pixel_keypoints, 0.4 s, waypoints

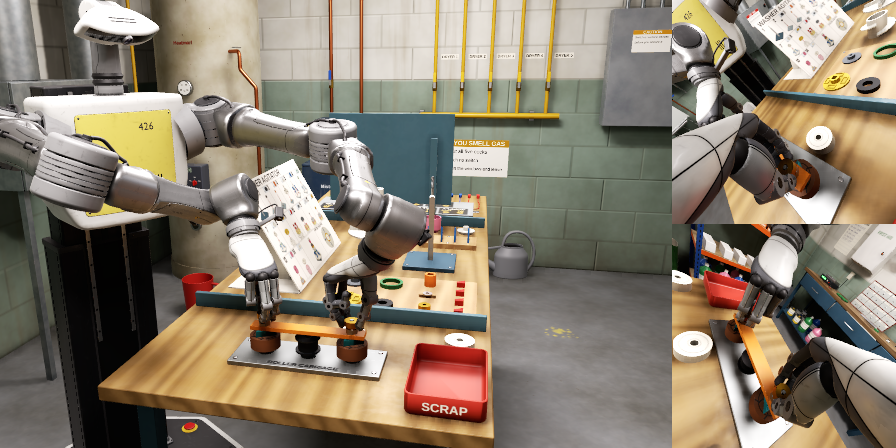R -136 166 1116, 1 96 27, 40 24 -88, 18, tips 16 34 134, 26 67 135, 6 69 135, -11 44 68. L 30 177 1074, 1 96 26, 76 16 -63, 17, tips 16 -35 133, 26 -69 135, 6 -68 134, -11 -44 67. Base. Camera 1324, -1 -96 -26

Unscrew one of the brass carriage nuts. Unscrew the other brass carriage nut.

R426539499424626491431631508t502527489i498490497m499486493r500501495 L515548501520642509510640493t504465485i497519493m500517492r500499496 B500500500
